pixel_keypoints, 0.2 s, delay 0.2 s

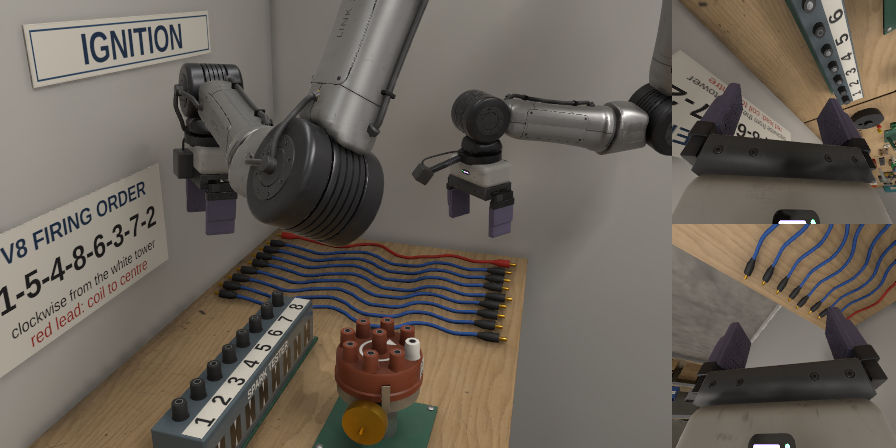R 238 -10 1056, 8 92 39, -45 -31 83, 94. L -180 -15 901, -7 95 32, 44 32 -84, 94. Base. Camera 560, 0 -94 -35

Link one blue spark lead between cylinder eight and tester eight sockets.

R641386500663506500620475500 L374359500385502500363466500 B539531354
